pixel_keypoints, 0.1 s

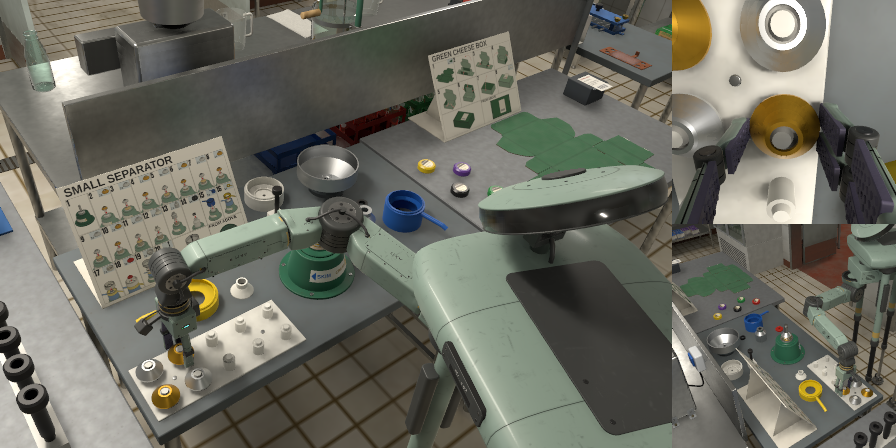R -341 276 1324, -8 76 65, -62 -55 56, 57. Base. Camera 1130, 8 -76 -65

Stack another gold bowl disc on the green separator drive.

R340629497352699498337668496 B500500500
